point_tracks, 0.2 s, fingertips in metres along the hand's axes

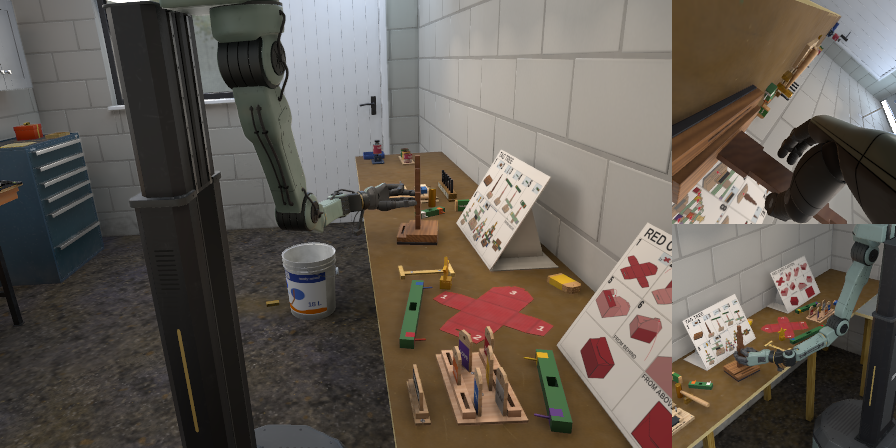R 259 -82 1666, 97 0 -22, 21 -31 93, 56, tips 19 19 149, 31 94 150, 9 94 150, -13 48 79. Base. Camera 601, -6 -95 -32
0: (376.2, 199.4, 1.693)
1: (410.6, 202.0, 1.631)
2: (412.0, 196.0, 1.701)
3 thumb: (0.019, 0.019, 0.149)
4 index: (0.031, 0.094, 0.150)
5 middle: (0.009, 0.094, 0.150)
6 ring: (-0.013, 0.048, 0.079)
base: (0.000, 0.000, 0.000)

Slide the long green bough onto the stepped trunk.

0: (371.2, 199.5, 1.697)
1: (405.2, 202.0, 1.635)
2: (406.9, 196.0, 1.705)
3 thumb: (0.019, 0.018, 0.149)
4 index: (0.031, 0.093, 0.150)
5 middle: (0.009, 0.094, 0.149)
6 ring: (-0.013, 0.048, 0.080)
